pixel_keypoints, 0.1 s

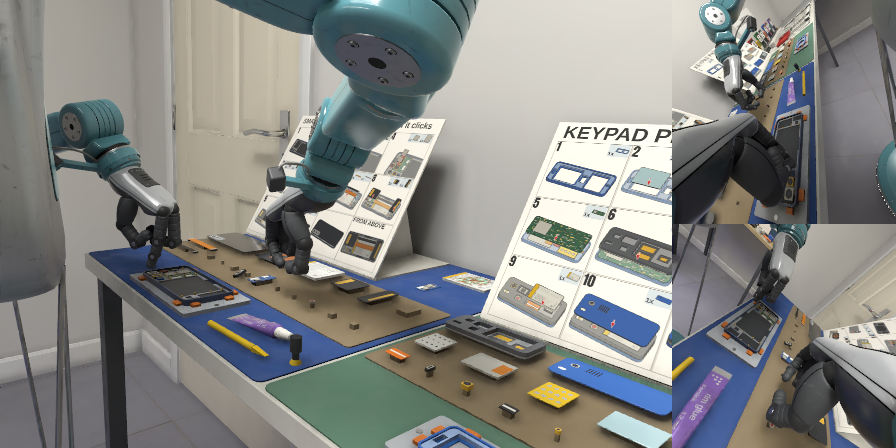R -68 67 732, -4 98 20, -52 -19 83, 8, tips 17 30 106, 18 61 108, 6 44 74. L -273 53 787, -4 98 19, -96 -9 25, 0, tips 21 -44 80, 17 -48 124, 6 -44 75. Base. Camera 252, 4 -98 -19

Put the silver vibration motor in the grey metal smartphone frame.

R452442500453574502447568497t500502500i500498499m500500500 L313432500t501500501i500500500m500500500 B500500500
